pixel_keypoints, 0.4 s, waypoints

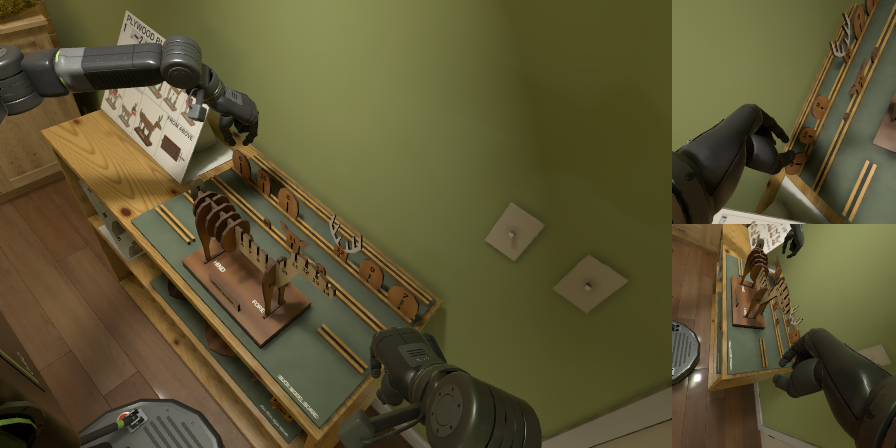R 59 213 553, -14 63 76, -20 -77 60, 5, tips 15 33 124, 16 61 126, 6 44 74, -10 40 66, -21 39 60. L -220 -188 930, -22 52 83, -95 8 -30, 5, tips 15 -33 124, 15 -61 125, 7 -43 74, -10 -40 66, -21 -39 60. Base. Camera 1703, 14 -63 -76

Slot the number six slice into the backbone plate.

R566680500545744502540722497t500500500i499500500m500500500r500501499l501500499 L412330641400381623410375631t500500500i500500500m500500500r500500500l500500500 B500500500
